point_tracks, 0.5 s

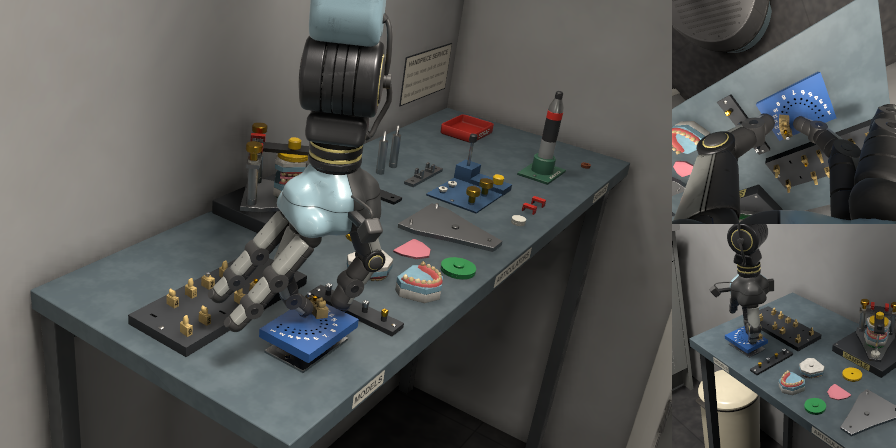R -16 88 989, -8 89 46, -91 12 -40, 25, tips 0 -25 176, 30 120 161, 0 23 178, -30 122 160. Camera 589, 9 -89 -45
0: (329.7, 207.4, 0.934)
1: (338.8, 292.9, 0.998)
2: (304.8, 298.7, 0.980)
3: (0.000, -0.025, 0.176)
4: (0.030, 0.120, 0.161)
5: (0.000, 0.023, 0.178)
6: (-0.030, 0.122, 0.160)

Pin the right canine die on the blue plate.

0: (307.7, 181.8, 0.930)
1: (318.0, 271.1, 0.990)
2: (283.3, 273.2, 0.979)
3: (0.000, -0.024, 0.176)
4: (0.030, 0.125, 0.157)
5: (0.000, 0.022, 0.178)
6: (-0.030, 0.126, 0.156)
